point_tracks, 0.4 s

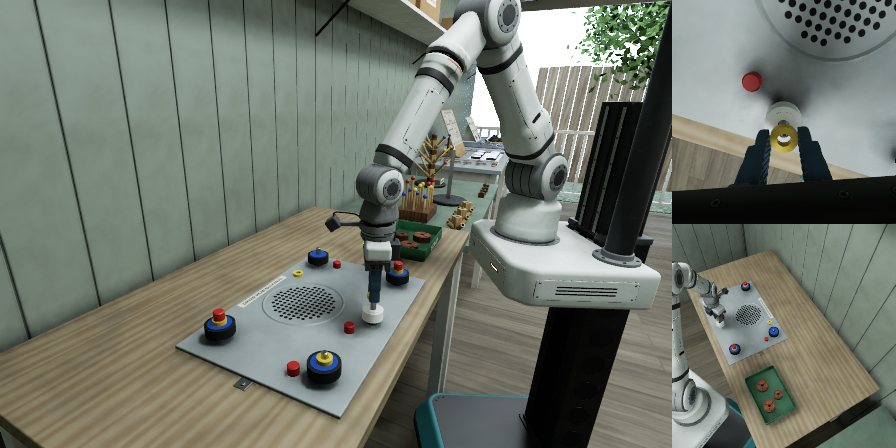R 77 139 758, -1 94 33, 3 -33 94, 26. Base. Camera 448, 2 -95 -32
0: (375.9, 236.0, 0.719)
1: (373.6, 296.6, 0.737)
2: (372.3, 285.5, 0.780)
base: (0.000, 0.000, 0.000)

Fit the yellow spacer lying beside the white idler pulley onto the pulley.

0: (375.5, 244.0, 0.724)
1: (373.0, 302.3, 0.748)
2: (372.0, 294.0, 0.779)
